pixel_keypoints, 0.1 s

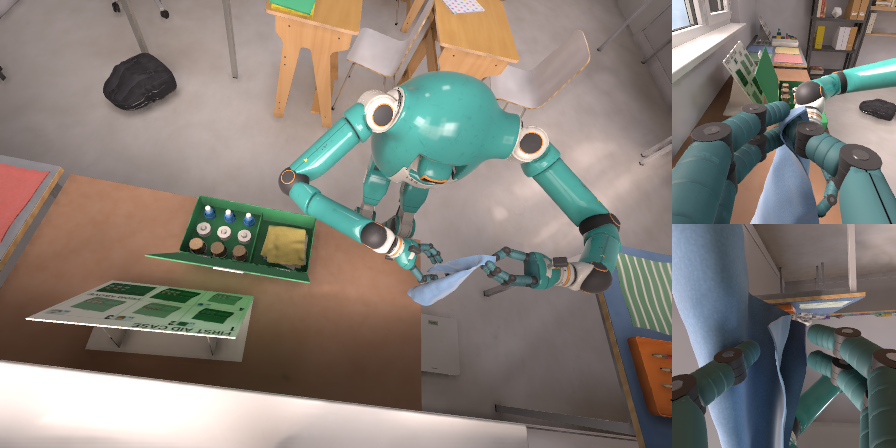R 294 132 926, 82 43 37, 24 -86 46, 36, tips 0 -27 146, 12 26 146, -12 26 146. L 368 96 738, -99 -13 5, 14 -88 45, 0, tips 0 7 146, 12 -4 147, -12 -4 148. Base. Camera 1028, 18 -43 -89

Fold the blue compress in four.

R567540500596575502597553498t500500500i500499500m500500501 L703569500t500490495i500507497m500508496 B500500500
